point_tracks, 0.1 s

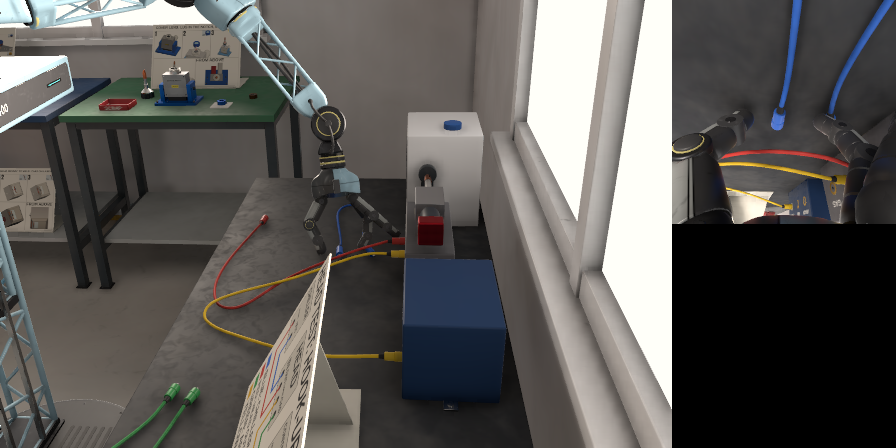R 13 44 1569, 11 99 10, 99 -12 5, 73, tips 0 -49 176, 30 125 157, 0 47 178, -30 125 157. Camera 749, -4 -90 -43
0: (335.0, 191.1, 1.557)
1: (321.0, 244.2, 1.567)
2: (360.3, 239.5, 1.572)
3: (0.000, -0.049, 0.176)
4: (0.030, 0.125, 0.157)
5: (0.000, 0.047, 0.178)
6: (-0.030, 0.125, 0.157)

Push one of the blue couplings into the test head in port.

0: (332.6, 191.3, 1.557)
1: (319.1, 244.4, 1.567)
2: (358.2, 239.5, 1.572)
3: (0.000, -0.050, 0.175)
